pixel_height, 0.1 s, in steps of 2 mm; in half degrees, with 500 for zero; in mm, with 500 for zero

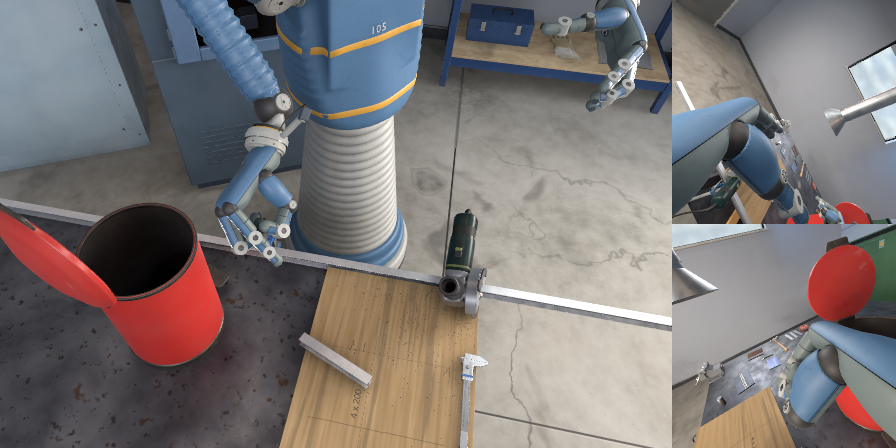R -122 815 570, 40 66 -63, -81 -6 -58, 0, tips 37 70 129, 32 77 198, 11 70 120, -19 65 107. L 513 608 936, -88 8 -47, -47 -25 85, 154, tips 26 17 196, 37 -167 199, 7 -168 200, -22 -169 194. Camera 2071, 0 78 62, 100 0 0

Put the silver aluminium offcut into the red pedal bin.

R290275593503481497500t501501501i499500500m500500501r500500500 L576057732500500500500
